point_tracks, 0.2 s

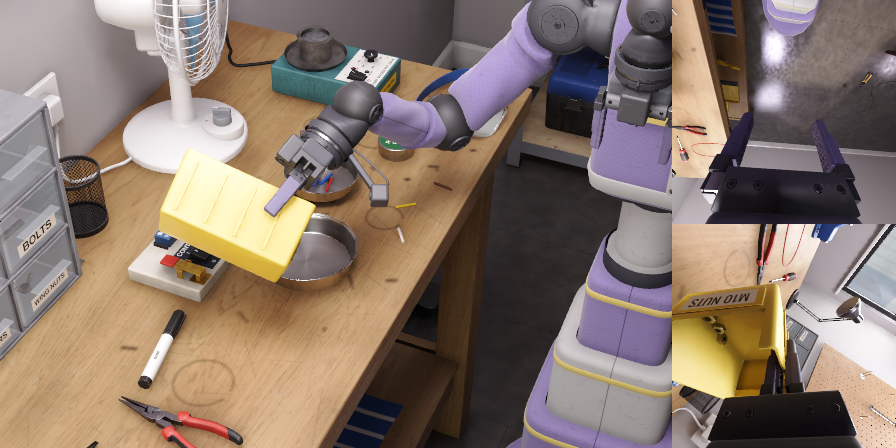R -78 -22 1397, -61 75 -26, 16 -20 -97, 3. L 344 -93 1285, 1 77 64, 91 26 -33, 68. Camera 1072, -1 -77 -64
0: (330.6, 136.7, 1.428)
1: (272.1, 207.9, 1.408)
2: (274.1, 204.1, 1.386)
10: (647.1, 54.0, 1.208)
11: (667.8, 152.4, 1.270)
12: (592.6, 134.7, 1.299)

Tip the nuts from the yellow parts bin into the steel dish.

0: (330.7, 139.5, 1.447)
1: (266.7, 203.2, 1.421)
2: (267.7, 198.4, 1.402)
10: (647.2, 54.0, 1.208)
11: (667.8, 152.5, 1.270)
12: (592.6, 134.7, 1.299)
